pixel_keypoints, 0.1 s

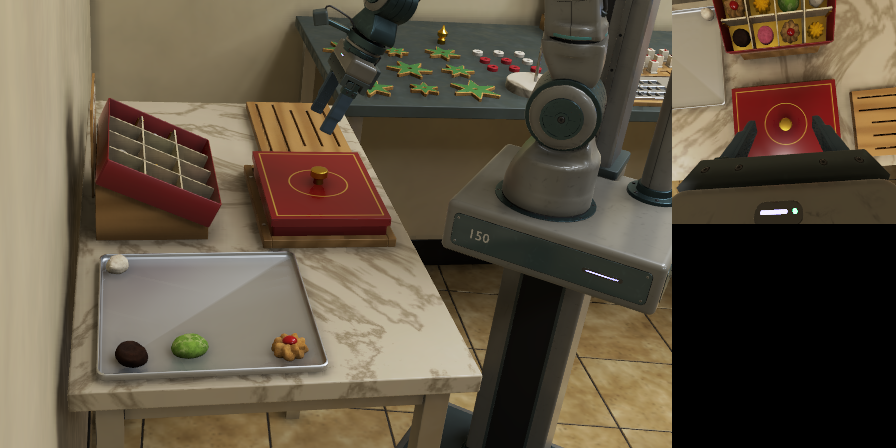R -21 -182 1597, -49 80 34, -19 -48 86, 80. Base. Camera 755, 10 -88 -47

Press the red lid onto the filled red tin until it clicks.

done
